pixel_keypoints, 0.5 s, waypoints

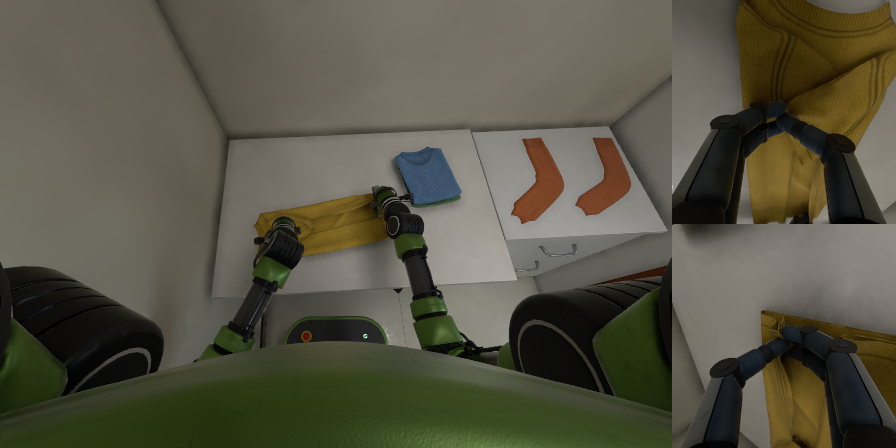R 136 -75 960, -10 -6 99, 29 95 9, 0, tips 0 -3 140, 12 6 144, -12 7 144. L -142 58 894, -3 28 96, -21 -94 27, 0, tips 0 1 139, 12 -7 144, -12 -5 144. Base. Camera 1657, 0 -40 -91

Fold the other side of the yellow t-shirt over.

R550469498t500520488i500481490m500480490 L449520500454530499455539499t500481488i500520489m500519490
